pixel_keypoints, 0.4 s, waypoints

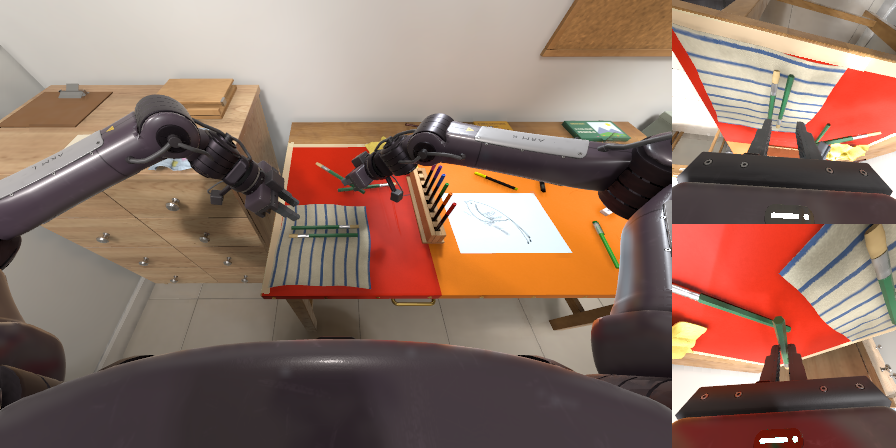R 36 -130 658, -49 7 87, -66 63 -42, 11. L -104 -37 550, 54 41 74, -12 -83 55, 34. Base. Head 0 56. Camera 1287, 0 -56 -83

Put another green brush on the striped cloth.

R536446448504467428503477428 L418438501 B500500500 E499500
